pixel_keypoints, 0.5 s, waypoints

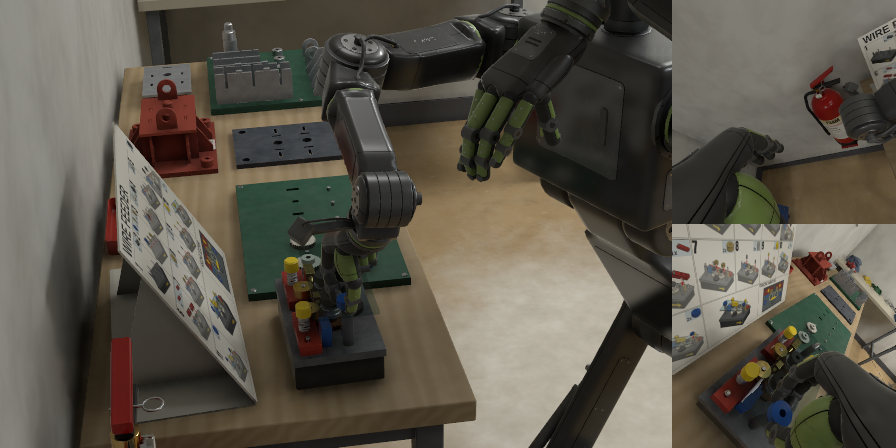R 14 101 1450, 6 88 48, -38 -43 82, 18, tips 16 30 124, 24 63 125, 6 64 125, -10 43 56, -22 42 51. L 189 -81 1166, 4 88 48, 85 -28 45, 96, tips 15 12 123, 21 -106 124, 4 -106 125, -13 -107 122, -28 -104 102. Base. Camera 1766, -4 -88 -47

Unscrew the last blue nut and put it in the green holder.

R507493499518609510501610489t498518494i498493498m500491497r500500500l500500500 L677229500713367500631408500 B500500500
